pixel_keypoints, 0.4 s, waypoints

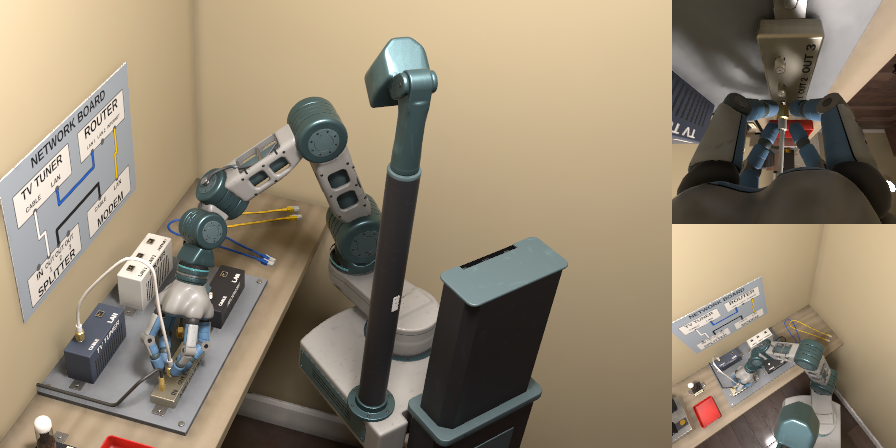R -309 262 1675, -23 97 5, 54 17 -82, 27, tips 0 -23 157, 23 0 157, 0 23 157, -23 0 157. Base. Camera 1312, 7 -79 -61

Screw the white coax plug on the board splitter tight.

R342612504329703500340710505t500500500i500500500m500499500r500500500 B500500500
